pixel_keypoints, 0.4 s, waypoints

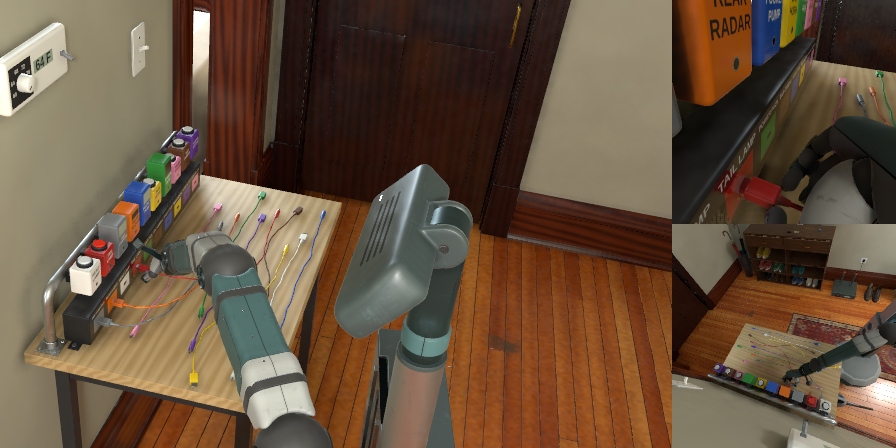R -438 116 1907, -65 54 53, 26 -50 83, 9, tips 18 30 107, 18 64 108, 6 43 73. Base. Camera 1216, 11 -83 -55

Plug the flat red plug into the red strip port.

R344533500313578500319568500t499500500i500500500m500500502
